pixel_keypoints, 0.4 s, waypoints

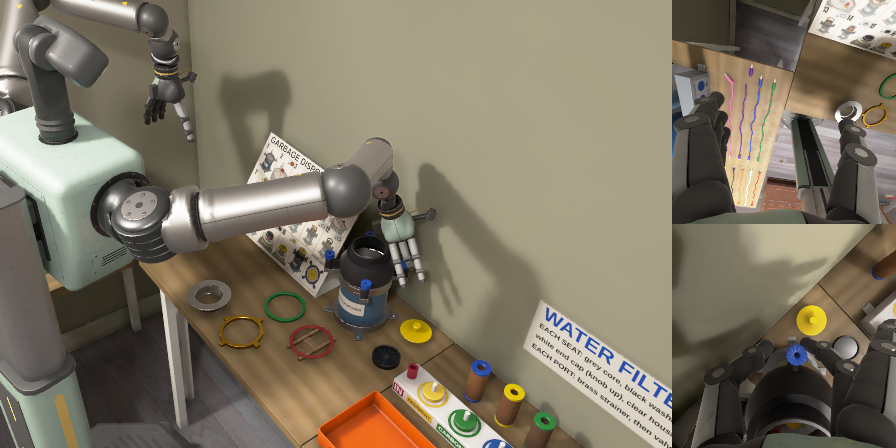R 182 81 1581, 33 74 58, 0 61 -79, 31, tips 0 -22 144, 23 101 130, 0 27 148, -23 101 130. L -439 -260 1706, -7 80 60, 76 43 -48, 126, tips 0 76 145, 23 -74 147, 0 -74 147, -23 -74 147. Base. Camera 1201, 7 -79 -60

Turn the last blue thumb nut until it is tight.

R550491501562537498564553503t500498500i500502498m500493498r500501499 L332291499354368499319339499 B500500500
